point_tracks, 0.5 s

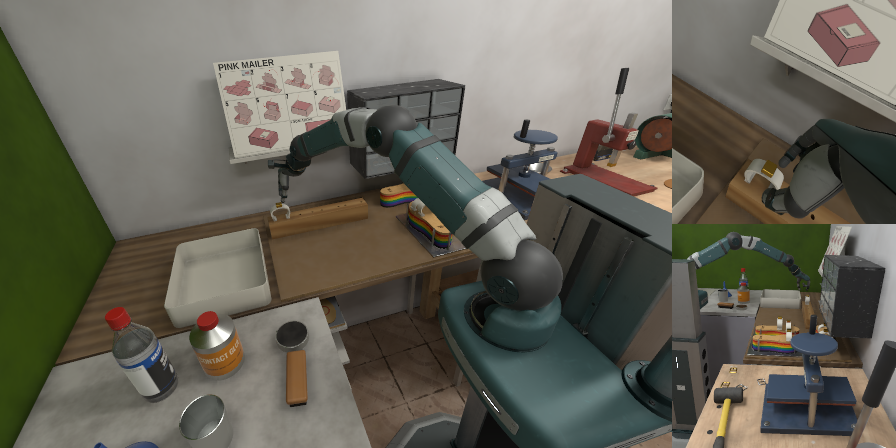R -186 -98 1095, -22 86 46, -30 -50 81, 19, tips 15 23 124, 15 71 125, 7 43 74. Base. Camera 1581, -6 -84 -54
0: (286.1, 161.3, 1.041)
1: (282.0, 197.0, 1.079)
2: (280.1, 192.1, 1.111)
3: (0.015, 0.023, 0.124)
4: (0.015, 0.071, 0.125)
5: (0.007, 0.043, 0.074)
base: (0.000, 0.000, 0.000)

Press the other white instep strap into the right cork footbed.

0: (282.8, 170.6, 1.094)
1: (278.7, 204.3, 1.132)
2: (277.1, 199.4, 1.164)
